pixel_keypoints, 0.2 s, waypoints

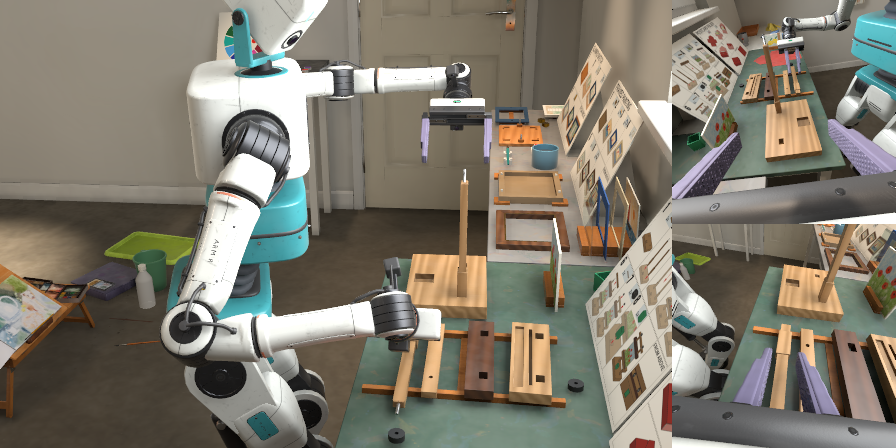R 129 193 1411, 17 23 96, 98 3 -19, 36. L 272 -155 1796, -12 80 -59, -99 -2 17, 128. Base. Camera 796, -4 -92 -38

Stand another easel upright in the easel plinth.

R564650500555659500586661500 B500500500
